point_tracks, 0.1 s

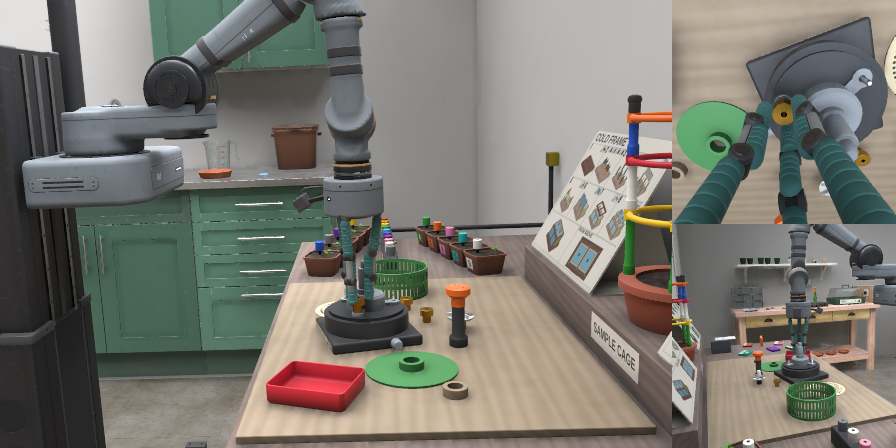R 37 118 1203, 4 98 18, -57 -12 81, 24. Base. Camera 439, -4 -98 -18
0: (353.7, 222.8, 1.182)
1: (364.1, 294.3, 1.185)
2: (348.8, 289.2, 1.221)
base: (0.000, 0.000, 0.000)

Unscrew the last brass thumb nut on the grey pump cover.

0: (353.7, 222.3, 1.181)
1: (365.1, 292.2, 1.194)
2: (347.6, 290.2, 1.211)
